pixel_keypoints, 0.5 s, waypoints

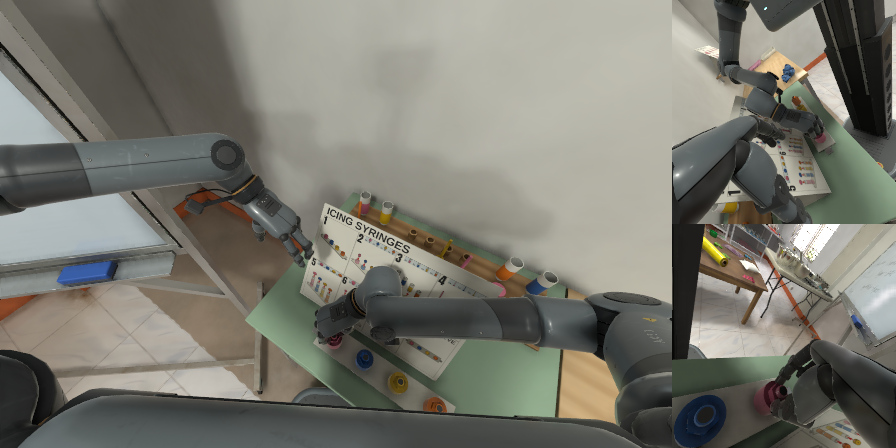R -6 277 626, 0 62 79, -98 16 -13, 10, tips 16 27 124, 25 62 125, 6 45 64, -14 43 57. L -121 52 556, 0 61 79, -89 -37 29, 96, tips 17 12 122, 29 -106 123, 6 -107 125, -13 -40 66. Base. Camera 725, 0 -62 -79

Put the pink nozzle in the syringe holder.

R496636469504657475489662473t501493500i501508500m500499503r500499503 L434481500t500500500i500500500m500500500r500500500
